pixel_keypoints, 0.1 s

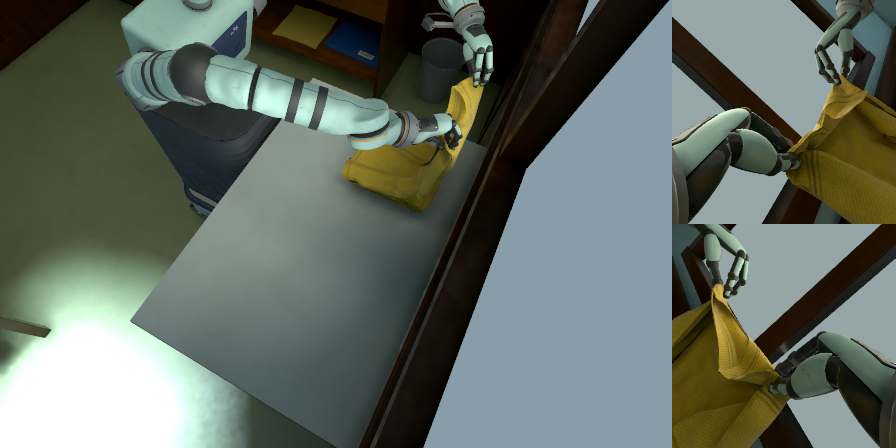R 220 -163 750, 49 30 82, 86 -34 -39, 0, tips 11 33 105, 18 44 106, 4 45 107. L 311 -315 822, 17 85 50, -26 -45 85, 0, tips 13 -32 106, 19 -44 106, 3 -43 107. Base. Camera 912, 1 -42 -91

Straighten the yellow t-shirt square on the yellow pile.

R592341515604389514612383515t508545469i496469480m501482489 L640207513635295515642298508t507455469i494532479m502518488
